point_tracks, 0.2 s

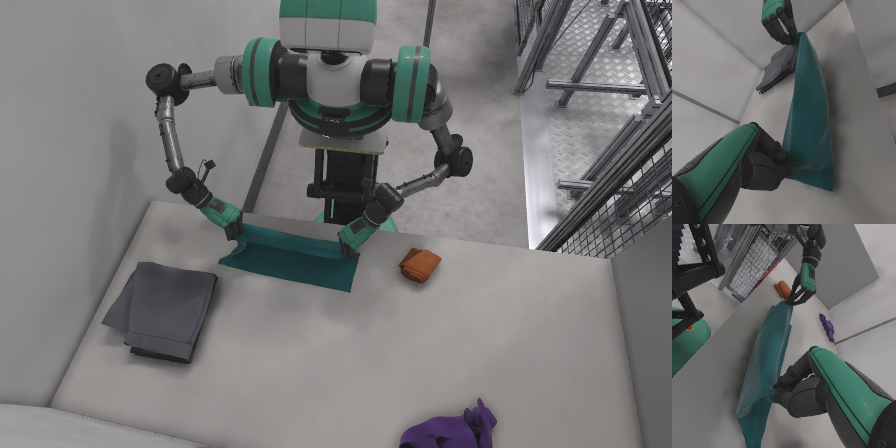R -303 17 1144, 6 62 78, 94 24 -26, 0, tips 14 40 124, 21 50 126, 4 50 125, -13 47 122, -28 49 109. L 46 76 1125, 4 63 77, 93 -31 20, 0, tips 14 -45 123, 22 -51 126, 2 -50 127, -13 -47 122, -28 -49 110. Base. Camera 1950, -8 -49 -87
0: (224.2, 202.5, 1.050)
1: (232.6, 228.0, 1.146)
2: (238.3, 229.5, 1.141)
3: (0.014, 0.040, 0.124)
4: (0.021, 0.050, 0.126)
5: (0.004, 0.050, 0.125)
6: (-0.013, 0.047, 0.122)
7: (-0.028, 0.049, 0.109)
10: (349.9, 223.0, 1.032)
11: (353.5, 247.2, 1.127)
12: (347.3, 249.4, 1.123)
13: (0.014, -0.045, 0.123)
14: (0.022, -0.051, 0.126)
15: (0.002, -0.050, 0.127)
16: (-0.013, -0.047, 0.122)
17: (-0.028, -0.049, 0.110)
base: (0.000, 0.000, 0.000)

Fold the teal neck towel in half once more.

0: (226.6, 205.9, 1.059)
1: (234.7, 230.2, 1.157)
2: (240.6, 231.5, 1.153)
3: (0.020, 0.077, 0.103)
4: (0.018, 0.026, 0.113)
5: (0.004, 0.040, 0.119)
6: (-0.013, 0.048, 0.122)
10: (350.3, 227.0, 1.032)
11: (354.1, 250.1, 1.128)
12: (348.0, 252.4, 1.124)
13: (0.020, -0.079, 0.102)
14: (0.018, -0.028, 0.114)
15: (0.005, -0.036, 0.119)
